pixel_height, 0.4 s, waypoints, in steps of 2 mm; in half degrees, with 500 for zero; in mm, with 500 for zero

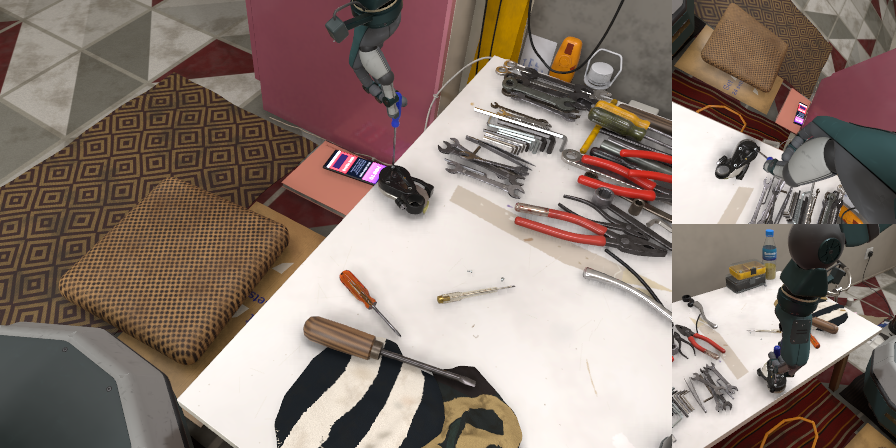R 86 541 680, 51 78 -37, -39 59 71, 0, tips 28 42 124, 18 60 107, 4 48 120. Camera 1086, 0 76 64, 100 0 0

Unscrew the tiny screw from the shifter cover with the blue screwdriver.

R391102271491462499500t495503499i500500500m500499499
